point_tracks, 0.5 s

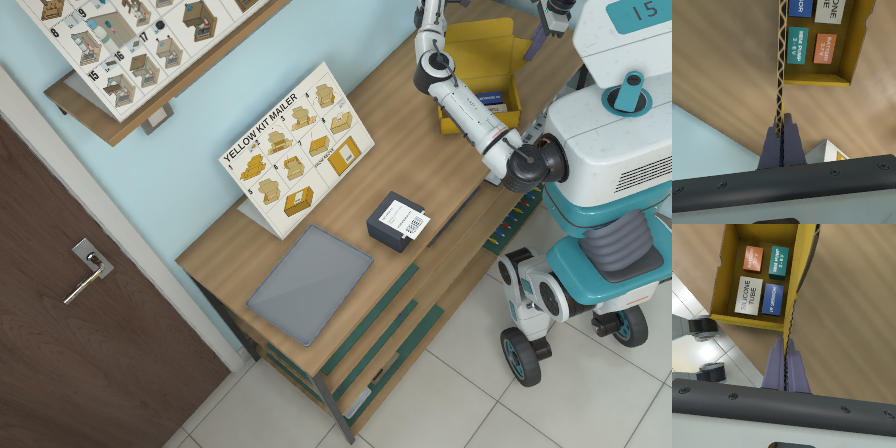R 561 -492 1735, -21 54 81, 1 -83 56, 2. L 258 -481 1740, -2 58 81, 19 80 -57, 2. Base. Camera 1400, -15 -54 -83
0: (547.8, 20.5, 1.637)
1: (527.9, 56.8, 1.729)
2: (526.6, 51.7, 1.741)
10: (429.3, 23.4, 1.642)
11: (424.2, 60.9, 1.734)
12: (422.2, 56.1, 1.746)
base: (0.000, 0.000, 0.000)

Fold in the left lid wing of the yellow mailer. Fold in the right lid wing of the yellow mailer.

0: (548.4, 22.5, 1.633)
1: (527.9, 57.6, 1.727)
2: (527.3, 53.0, 1.738)
10: (429.2, 24.0, 1.641)
11: (424.6, 61.5, 1.732)
12: (422.2, 57.2, 1.744)
